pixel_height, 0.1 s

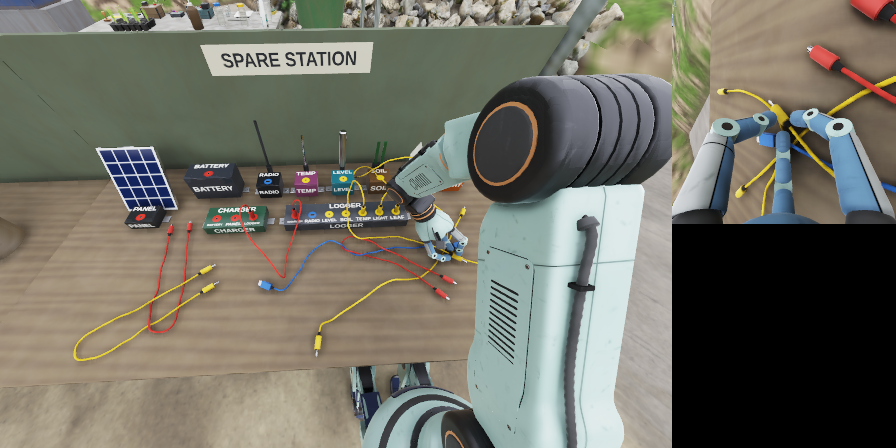R 327 563 307, 63 70 -34, -61 72 35, 19, tips 0 -18 147, 15 8 146, -16 8 146. Base. Head -3 54. Camera 581, 0 81 58, 100 0 0

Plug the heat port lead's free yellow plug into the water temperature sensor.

R450252015499500500483i482491491m517491492 B500500500 E500499
